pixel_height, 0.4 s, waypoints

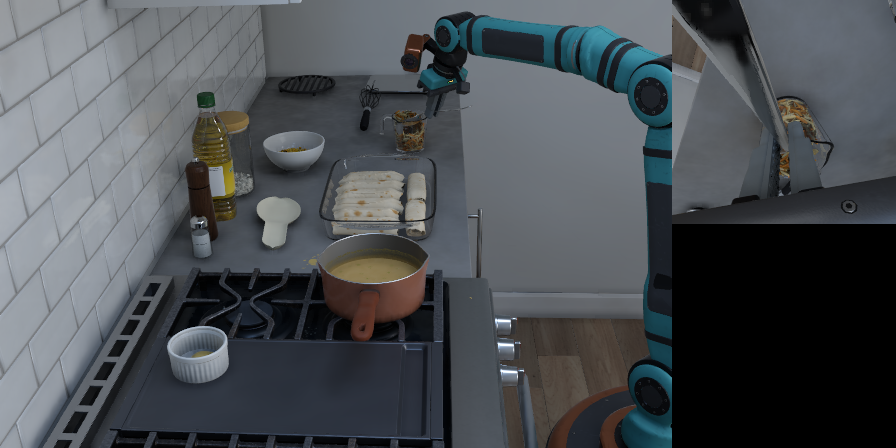R 200 690 2014, -22 92 31, -81 0 -59, 9. Camera 811, -2 44 90, 100 5 0

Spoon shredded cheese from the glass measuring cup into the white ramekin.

R436117109526500520491
